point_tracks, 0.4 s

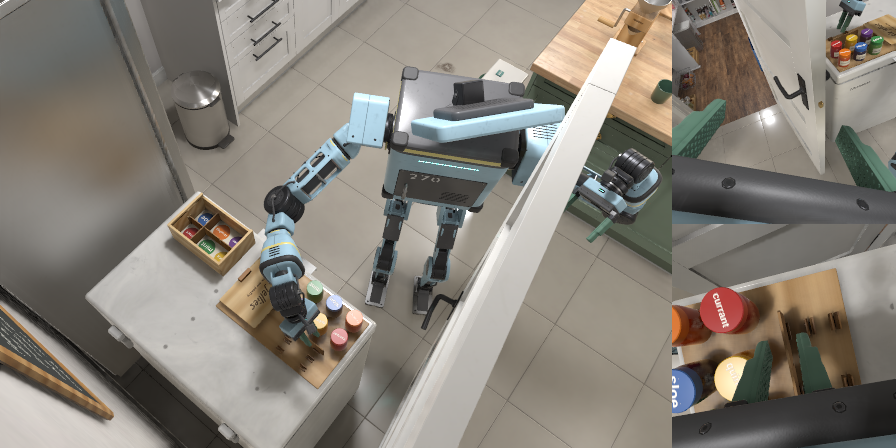R -72 334 1681, 31 67 67, -62 68 -39, 26. L 627 2 1502, -67 73 15, -42 -54 73, 110. Base. Camera 2589, 2 -48 -88
0: (295.9, 313.5, 1.600)
1: (315.5, 330.7, 1.690)
2: (305.5, 342.5, 1.672)
10: (607.5, 190.2, 1.484)
11: (556.3, 210.9, 1.550)
12: (592.1, 237.6, 1.454)
base: (0.000, 0.000, 0.000)

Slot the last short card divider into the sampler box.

0: (296.3, 317.3, 1.628)
1: (315.7, 333.5, 1.718)
2: (305.9, 345.3, 1.701)
10: (607.5, 190.3, 1.484)
11: (556.2, 210.9, 1.550)
12: (592.0, 237.6, 1.454)
